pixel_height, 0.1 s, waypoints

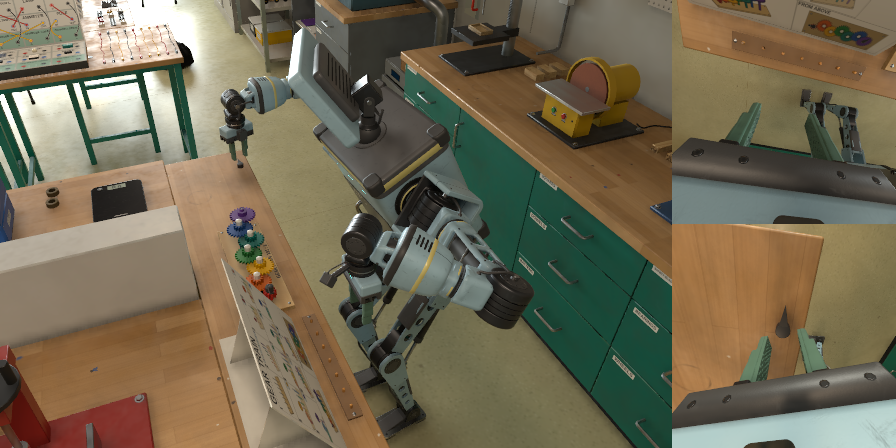R -363 1080 1796, -1 100 -1, 76 1 66, 36. L 44 935 892, 0 100 0, -36 0 93, 60. Base. Camera 1131, -1 62 79, 100 1 0

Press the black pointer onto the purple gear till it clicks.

R239160026 L359307195500500500500
